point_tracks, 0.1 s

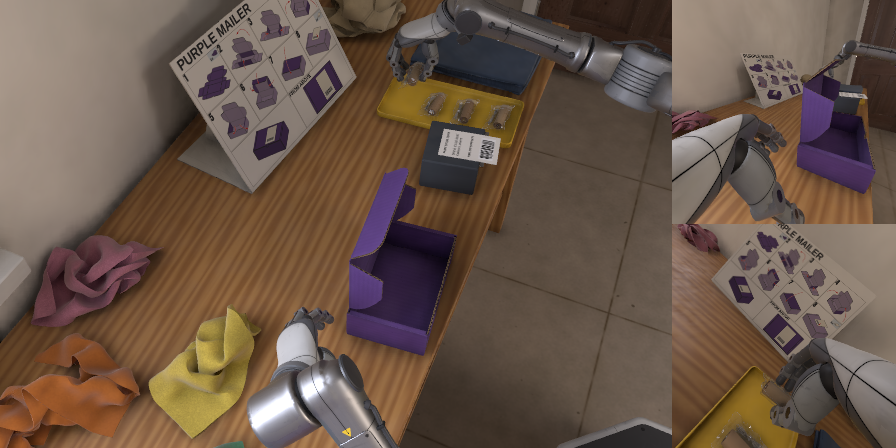R 163 -323 1524, 0 64 77, -97 -20 16, 29, tips 15 27 133, 25 72 136, 7 72 135, -11 68 131. L 2 195 1097, 49 26 83, 43 76 -49, 89, tips 10 2 134, 25 -103 135, 6 -104 135, -12 -104 131. Base. Camera 1832, -1 -64 -77
0: (415.2, 26.1, 1.432)
1: (421.6, 75.3, 1.520)
2: (399.3, 71.6, 1.528)
3: (0.015, 0.027, 0.133)
4: (0.025, 0.072, 0.136)
5: (0.007, 0.072, 0.135)
6: (-0.011, 0.068, 0.131)
10: (294.7, 338.9, 0.998)
11: (351.4, 379.3, 1.071)
12: (321.4, 319.7, 1.124)
13: (0.010, 0.002, 0.134)
14: (0.025, -0.103, 0.135)
15: (0.006, -0.104, 0.135)
16: (-0.012, -0.104, 0.131)
base: (0.000, 0.000, 0.000)

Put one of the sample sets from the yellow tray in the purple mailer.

0: (422.8, 31.3, 1.395)
1: (424.7, 81.0, 1.485)
2: (408.8, 78.1, 1.490)
3: (0.013, 0.040, 0.130)
4: (0.024, 0.063, 0.134)
5: (0.006, 0.069, 0.134)
6: (-0.011, 0.066, 0.130)
10: (294.7, 338.8, 0.998)
11: (351.4, 379.2, 1.071)
12: (321.4, 319.7, 1.124)
13: (0.010, 0.001, 0.134)
15: (0.006, -0.103, 0.135)
